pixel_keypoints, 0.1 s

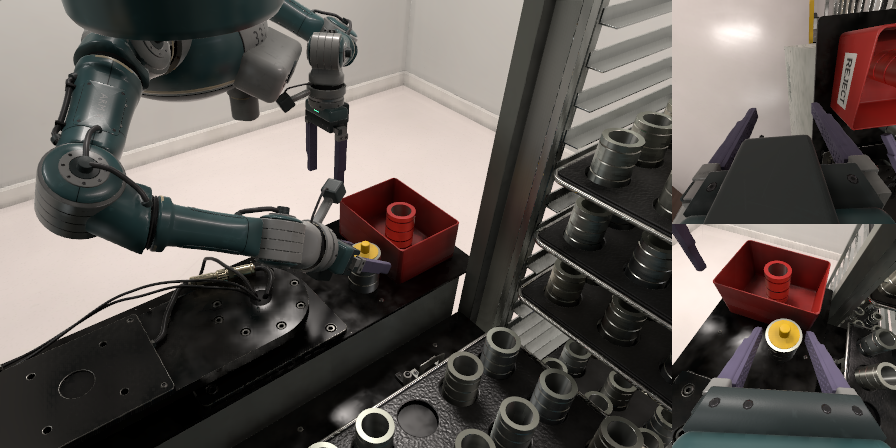R 45 52 833, 50 14 86, 76 40 -51, 64. L -21 -98 1014, -2 85 53, 57 45 -69, 80. Camera 701, 0 -79 -62

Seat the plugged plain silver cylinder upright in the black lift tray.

R487541504507534504549569503 L489333500
